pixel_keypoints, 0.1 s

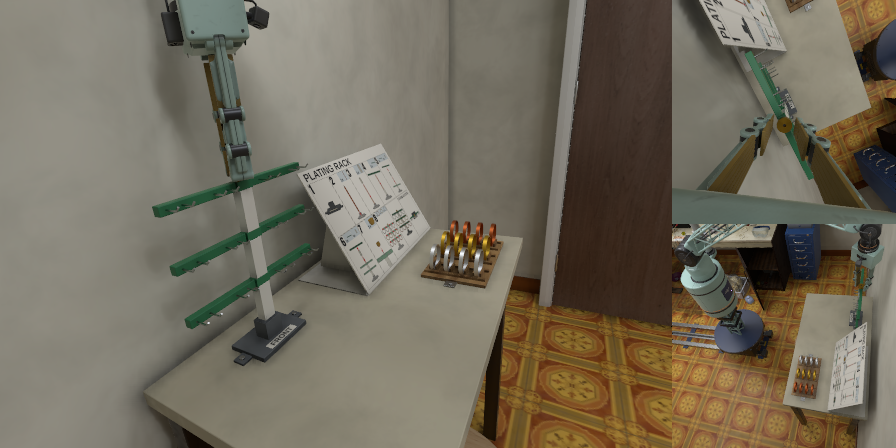R -155 -98 556, 10 94 33, 41 26 -87, 42. Camera 404, -10 -94 -33

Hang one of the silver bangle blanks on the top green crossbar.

R384269492397391493403395493
